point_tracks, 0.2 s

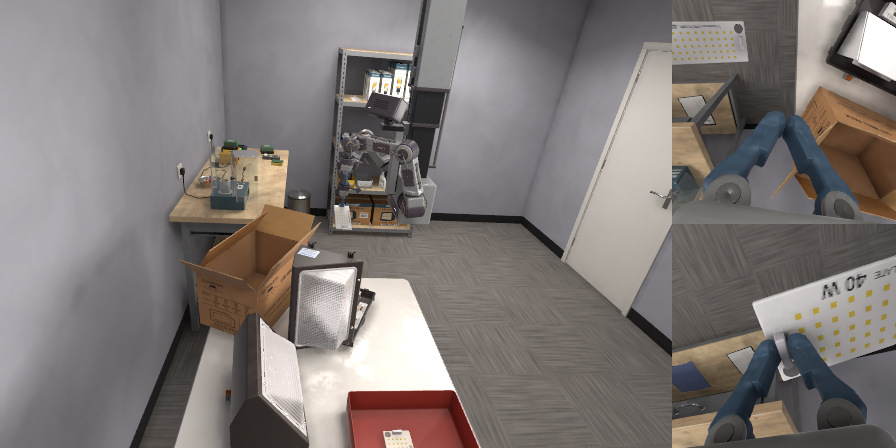R 34 -112 2205, -8 89 44, 6 44 -89, 7. L 44 -196 1839, -8 90 43, -20 41 -89, 0. Base. Camera 1123, 8 -90 -44
0: (342.9, 182.9, 2.152)
1: (340.8, 202.1, 2.217)
2: (341.2, 204.0, 2.193)
10: (346.8, 156.3, 1.787)
11: (344.0, 181.9, 1.830)
12: (344.8, 180.5, 1.848)
base: (0.000, 0.000, 0.000)

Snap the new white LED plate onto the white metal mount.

0: (342.9, 182.9, 2.151)
1: (340.8, 202.3, 2.213)
2: (341.1, 203.8, 2.195)
10: (346.8, 156.3, 1.787)
11: (344.0, 181.9, 1.829)
12: (344.8, 180.5, 1.848)
base: (-0.018, 0.043, -0.049)
